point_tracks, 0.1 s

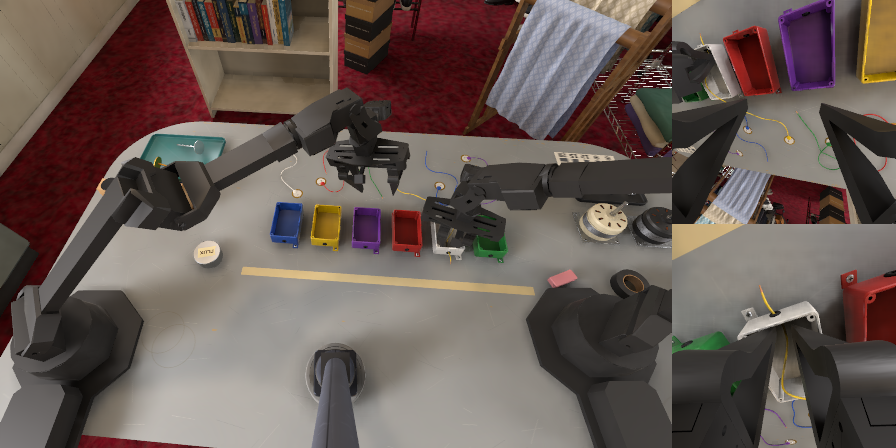R 240 39 724, 0 51 86, -94 -30 18, 14. L 84 -74 689, 31 54 78, -89 -13 44, 66. Camera 1504, 0 -53 -85
0: (466.3, 210.5, 0.621)
1: (455.6, 243.6, 0.721)
2: (439.7, 238.7, 0.727)
10: (361.5, 143.5, 0.595)
11: (356.8, 184.9, 0.708)
12: (396.8, 188.2, 0.670)

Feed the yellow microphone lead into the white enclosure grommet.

0: (468.4, 206.5, 0.611)
1: (458.1, 240.2, 0.712)
2: (440.1, 235.0, 0.718)
10: (361.5, 143.5, 0.595)
11: (356.8, 184.9, 0.708)
12: (396.8, 188.1, 0.670)
